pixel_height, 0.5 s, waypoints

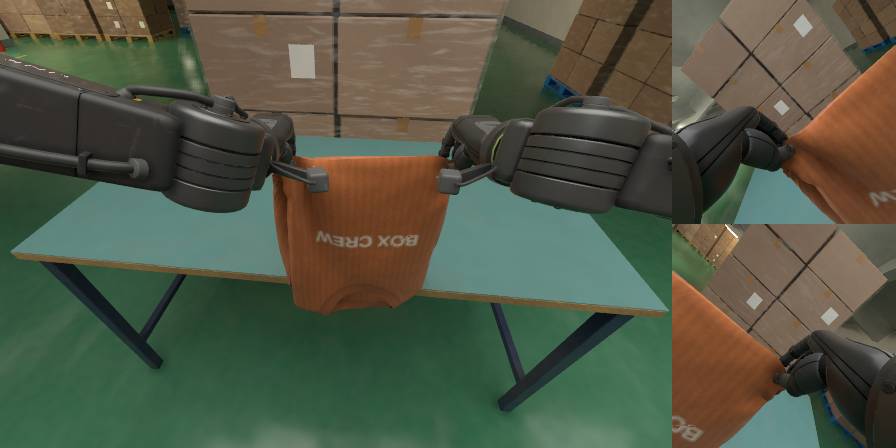R 163 220 367, -1 87 49, -3 -49 87, 1, tips 14 36 103, 18 52 107, 0 48 106, -10 40 103, -23 41 92. L -70 218 371, 4 87 49, -6 49 -87, 0, tips 17 -40 101, 16 -52 106, 4 -48 104, -11 -43 102, -23 -44 92. Base. Head 0 42. Camera 567, 0 67 74, 100 0 0

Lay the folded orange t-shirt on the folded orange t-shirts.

R436201286480500500499t505531481i498474488m504487494r500500500l500500500 L288199287480500502500t501475483i501524490m500507496r500500500l500500500 B500500500
